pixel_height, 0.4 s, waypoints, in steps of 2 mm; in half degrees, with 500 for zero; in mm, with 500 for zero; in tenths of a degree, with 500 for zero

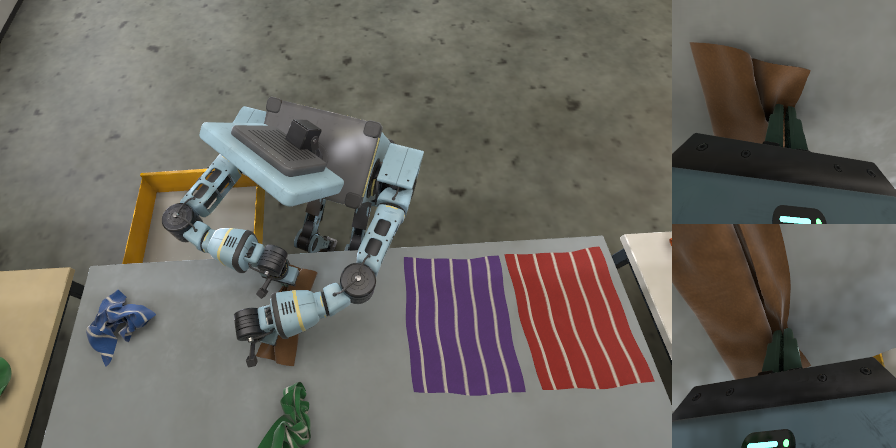R -231 1187 380, 0 100 0, -96 0 28, 2. L -278 1185 201, 1 100 0, -97 1 26, 5. Base. Camera 2000, -4 89 45, 100 5 0

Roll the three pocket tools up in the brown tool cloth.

R284282405500500500502 L263338417500500500524 B500500500
